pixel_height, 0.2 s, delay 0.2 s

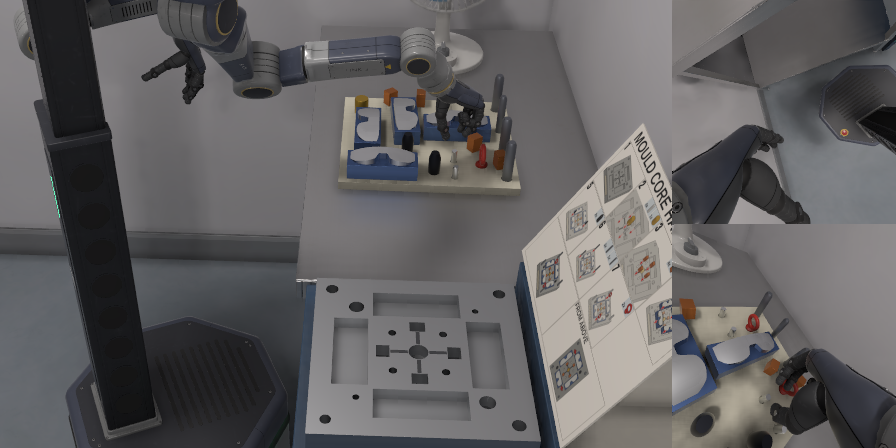R 249 994 1570, 0 100 0, 88 0 47, 25, tips 15 27 124, 24 67 125, 6 67 125, -10 40 66, -22 39 60. L -355 1024 1783, -67 73 -13, -65 -66 -37, 96, tips 15 12 123, 21 -106 124, 4 -106 125, -13 -107 122, -28 -104 102. Base. Camera 1087, 1 62 79, 100 -1 0

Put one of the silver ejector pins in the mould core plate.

R454135080500499499501t500500500i500500500m500500500r500500499l500500500 L167087063 B500500500
